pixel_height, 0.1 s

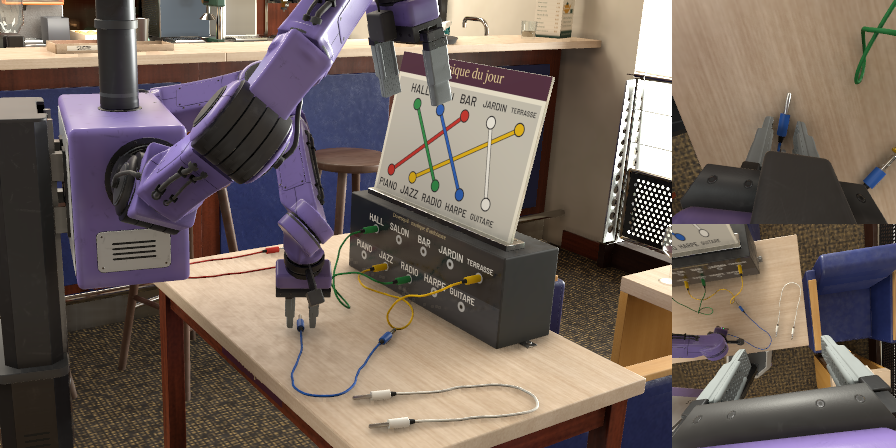R 110 163 1133, 22 97 11, 56 -4 -83, 94. L -44 620 1410, -3 93 36, 100 1 8, 30. Base. Camera 644, 1 30 95, 100 -3 0

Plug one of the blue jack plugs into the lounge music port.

R413089481 L300321016500500500500 B500500500
